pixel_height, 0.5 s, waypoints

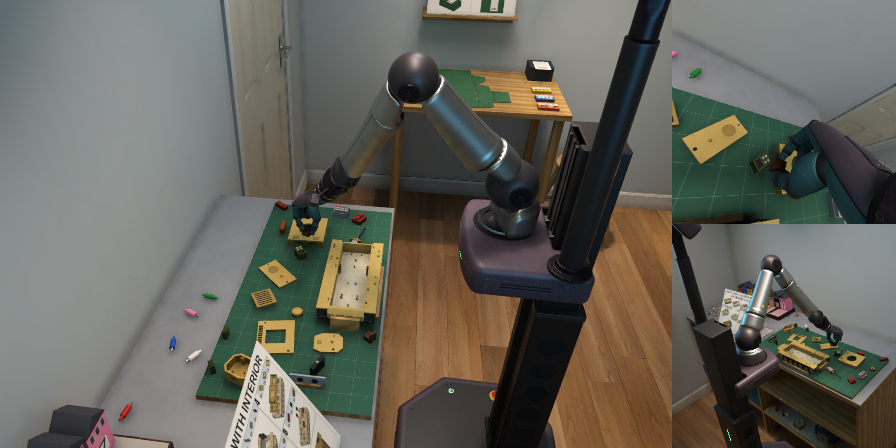R -78 895 1238, 0 100 0, -85 0 53, 8, tips 15 30 124, 16 61 126, 6 45 63, -10 43 56, -22 42 50. Base. Camera 1010, 0 58 82, 100 0 0

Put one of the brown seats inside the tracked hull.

R318243115500428500492t501516496i503483494m500500500r500500500l501500500 B500500500
